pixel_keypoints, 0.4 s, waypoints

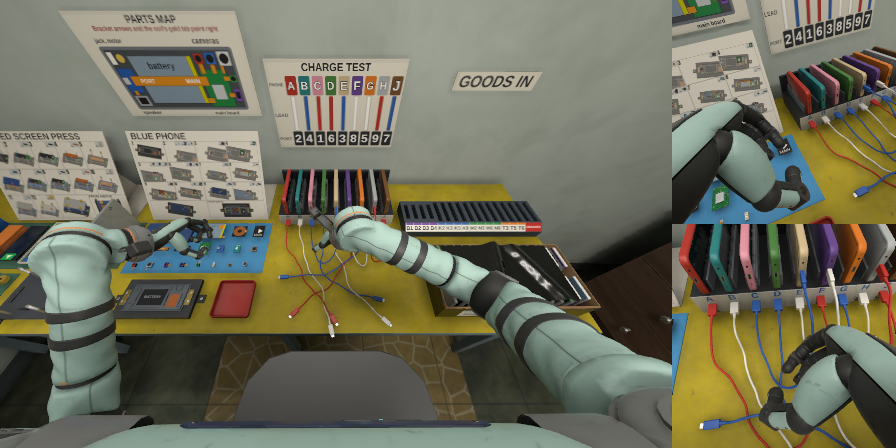R -49 61 613, -67 52 52, 41 -32 85, 10, tips 15 23 91, 15 56 91, 5 36 62. L -286 46 510, 57 48 66, 5 79 -61, 14, tips 14 -21 91, 14 -58 91, 6 -37 62. Base. Head 0 49. Camera 1442, 0 -62 -79

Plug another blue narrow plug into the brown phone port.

R491524522467560542469552526t500500500i500500500m500500500 L316489500372540496377517504t500500500i500500500m500500500 B500500500
